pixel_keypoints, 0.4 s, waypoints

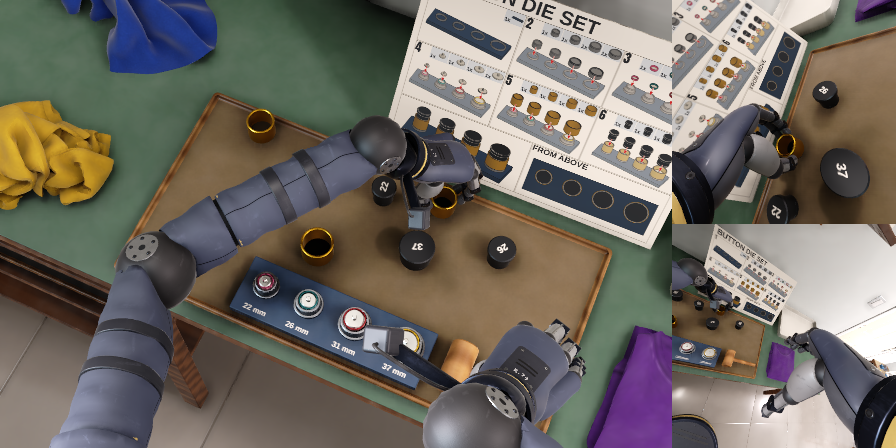R 158 152 944, 0 41 91, 65 -69 31, 96, tips 15 -12 123, 21 106 124, 4 106 125, -13 107 122, -28 104 102. L 154 -37 1417, 0 41 91, -94 30 -14, 32, tips 15 -23 124, 24 -70 125, 7 -70 125, -10 -40 64, -21 -39 58. Camera 1321, 0 -41 -91

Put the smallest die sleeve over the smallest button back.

R685682500 L581405464562471468587459466t501486497i499508498m499508498r500500495l500499497
